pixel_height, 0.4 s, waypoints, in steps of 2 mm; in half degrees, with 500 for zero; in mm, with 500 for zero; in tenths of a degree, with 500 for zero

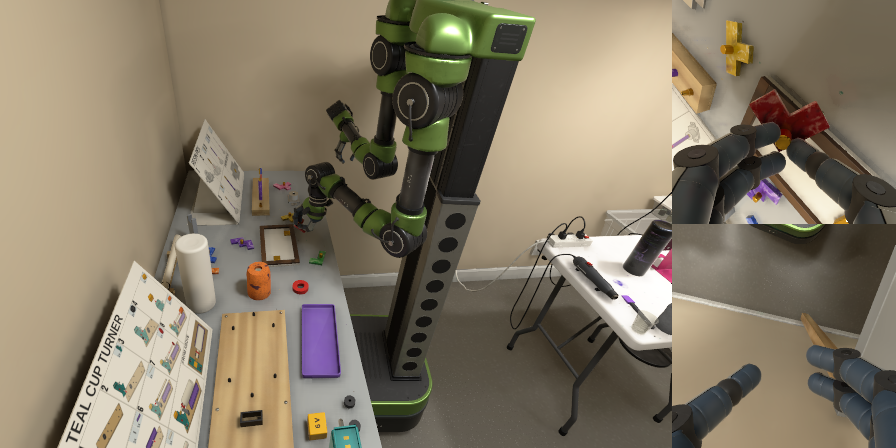R 112 757 1613, 0 100 0, -89 0 -46, 34, tips 0 -26 145, 12 25 146, -12 25 146. L -66 799 1136, -43 81 39, 49 58 -66, 2, tips 0 11 146, 12 -11 148, -12 -5 145. Base. Camera 1726, 5 57 82, 100 -8 0

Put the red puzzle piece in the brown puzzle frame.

R346158484500500500501t500500500i500500500m500500500 L297228464534428471498t500496499i500505498m500500500 B500500500
